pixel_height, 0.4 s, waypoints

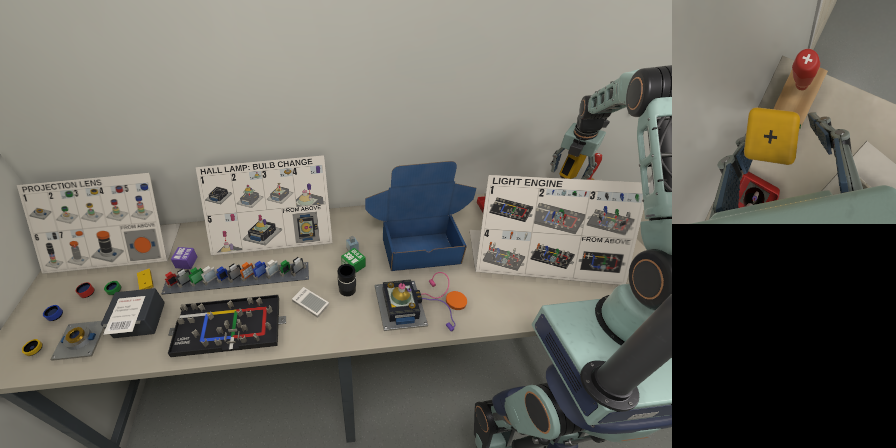R 770 754 1036, 20 96 22, 71 1 -71, 84. Base. Camera 896, -4 68 73, 100 5 0

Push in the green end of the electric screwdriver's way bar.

R566176125501498500483 B500500500
